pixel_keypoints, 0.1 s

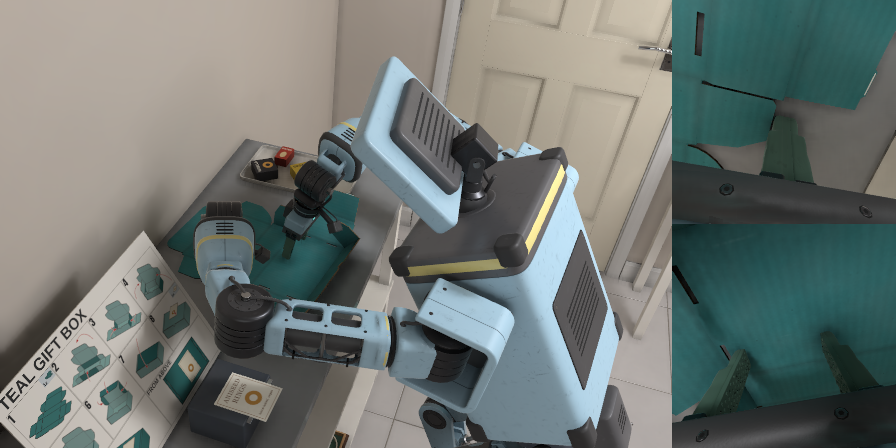R -98 48 1665, -26 68 69, -43 56 -71, 69. L -245 159 1522, -9 82 56, -37 49 -79, 0. Base. Camera 1975, 5 -77 -63

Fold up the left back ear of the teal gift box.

R469485507467519508448555505 L390538505387607505392599505 B500500500
